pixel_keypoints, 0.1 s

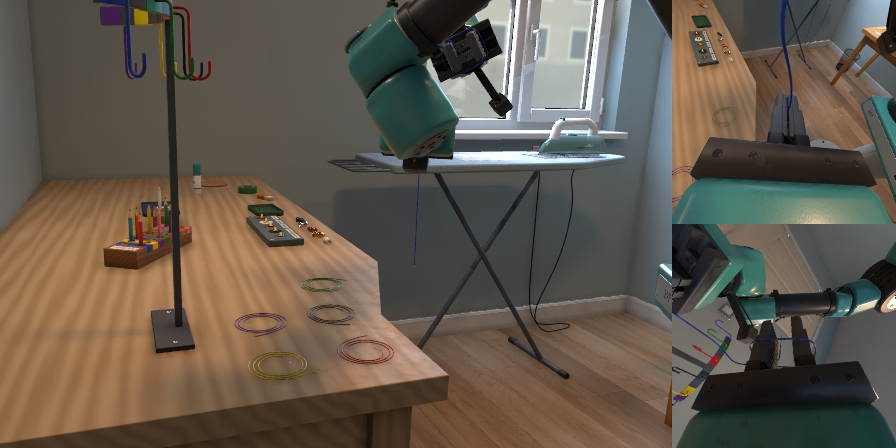R 172 -231 802, -20 30 -93, 88 -37 -31, 20. L 122 -113 861, 19 5 98, 98 8 -19, 0. Camera 1122, 3 -97 -22

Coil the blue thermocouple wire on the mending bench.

R622243501606249500636244504 L584354497596380497579379498
